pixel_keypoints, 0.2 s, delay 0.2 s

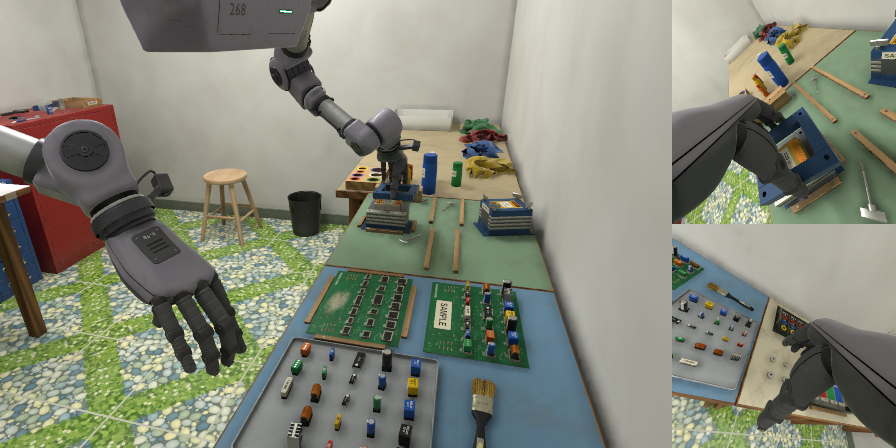R -165 127 512, 2 92 40, 87 19 -46, 96, tips 15 -12 123, 26 105 124, 5 106 125, -16 106 122, -40 102 103. L 177 -102 1265, 3 92 39, -35 37 -86, 90, tips 14 6 125, 25 -99 125, 5 -100 126, -16 -100 122, -38 -94 107. Base. Camera 1316, -2 -92 -40

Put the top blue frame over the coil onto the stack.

R342522499325640499396685499t500500500 L554393519551461523555445514t502466502i499518502m500510500r500506501l500500500 B500500500
